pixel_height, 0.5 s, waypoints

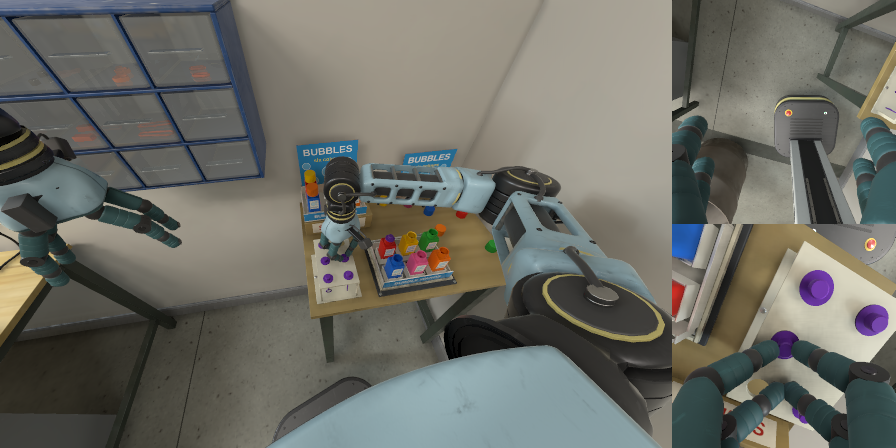R 11 478 325, 0 100 0, -78 0 -62, 8, tips 19 -11 131, 19 13 131, -19 6 130, -19 -6 130. L -305 261 180, 0 100 0, 89 0 46, 112, tips 19 66 131, 19 -66 131, -19 -66 131, -19 66 131. Base. Camera 577, 0 76 65, 100 0 0

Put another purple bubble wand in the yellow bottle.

R339234159500500500492t500508497i500488495m500490495r500510495 L118247316500500500500 B500500500
